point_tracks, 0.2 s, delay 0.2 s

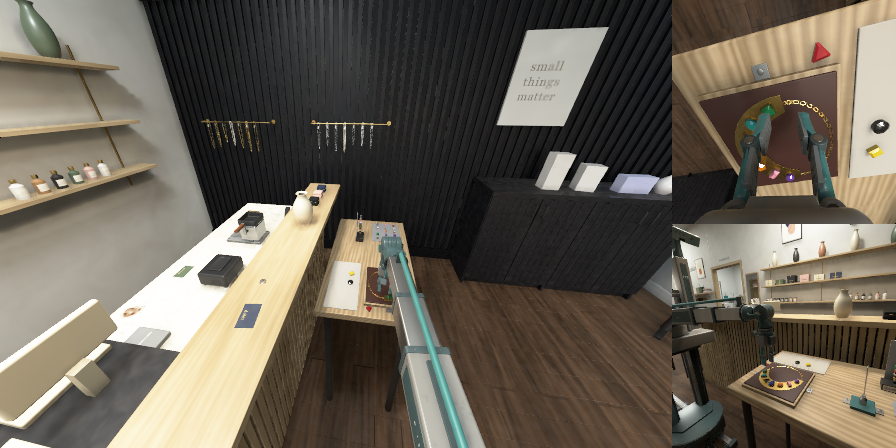R 214 281 976, 1 87 49, -94 -16 29, 33. Camera 795, 0 -87 -49
0: (387.0, 266.1, 0.918)
1: (390.2, 289.0, 0.969)
2: (378.0, 286.0, 0.984)

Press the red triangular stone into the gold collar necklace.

0: (371.1, 278.8, 0.885)
1: (375.0, 302.5, 0.933)
2: (363.1, 297.9, 0.955)
